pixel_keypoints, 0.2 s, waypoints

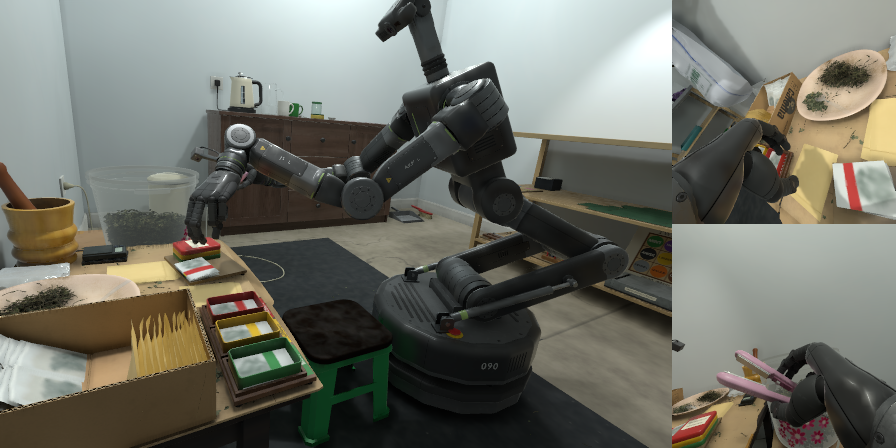R -344 -144 1189, -32 55 -77, -74 -66 -16, 37, tips 12 19 124, 24 72 125, 6 71 125, -10 41 61, -22 40 55. L -269 24 752, -4 99 15, 27 -13 95, 38, tips 15 -20 124, 24 -73 125, 7 -73 125, -10 -40 66, -21 -39 59. Base. Camera 379, 8 -96 -28

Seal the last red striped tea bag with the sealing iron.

R414411500401441499391427501t501505500i499499500m500499500r500500500l501500501 L370428524378508520360514533t500501500i500500500m500500500r500500500l500500500 B500500500
